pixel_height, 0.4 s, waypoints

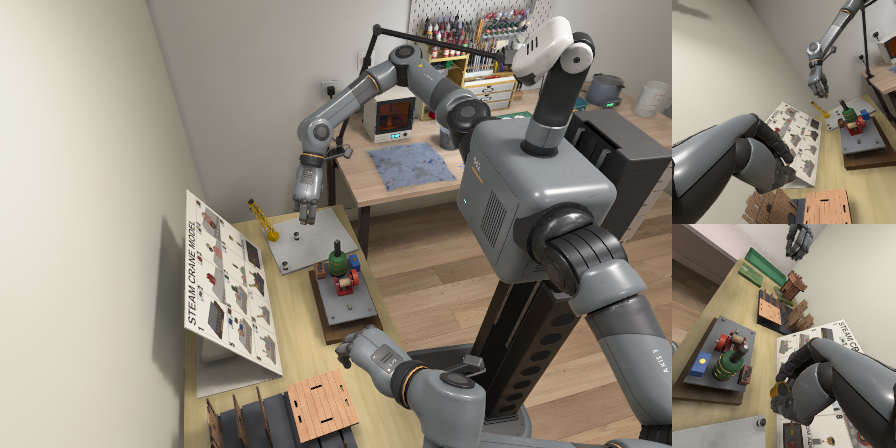R -79 723 822, -10 100 2, -19 0 -98, 18, tips 17 29 123, 25 63 125, 6 63 125, -13 42 57. L 40 652 366, -25 91 33, 63 41 -66, 4, tips 17 -36 124, 24 -57 124, 6 -56 125, -13 -57 121. Base. Camera 948, -1 68 74, 100 1 0

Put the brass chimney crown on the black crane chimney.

R333226230498484498485t503526490i499486495m500486494r500499500 L363356296500500500501t500500499i500500500m500499500r499499500 B500500500
